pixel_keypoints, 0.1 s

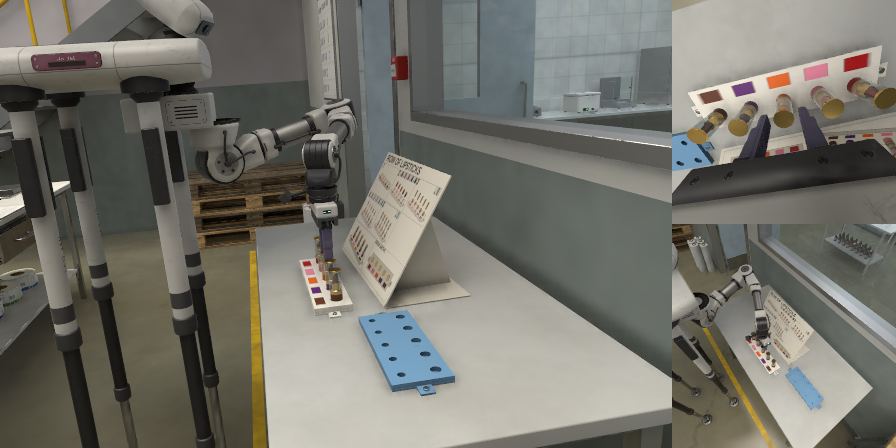R -21 63 1215, 7 96 26, -17 -25 95, 40. Base. Camera 459, -7 -96 -26

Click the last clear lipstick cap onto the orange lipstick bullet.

R483442492491528476484510507 B500500500
